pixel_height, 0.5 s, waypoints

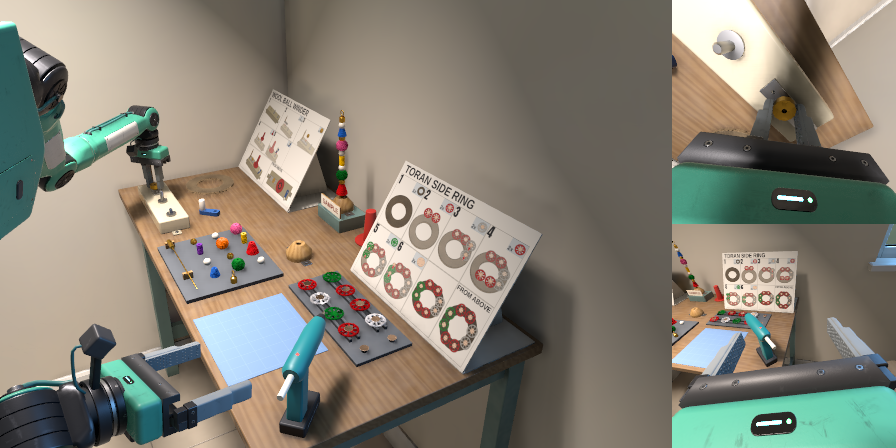R -151 477 529, 74 19 64, 67 -13 -73, 110. L -558 679 1582, 2 100 2, -94 1 35, 28. Base. Camera 742, 0 46 89, 100 0 0

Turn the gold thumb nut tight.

R213370265500500500500 L153184062501626503492 B500500501
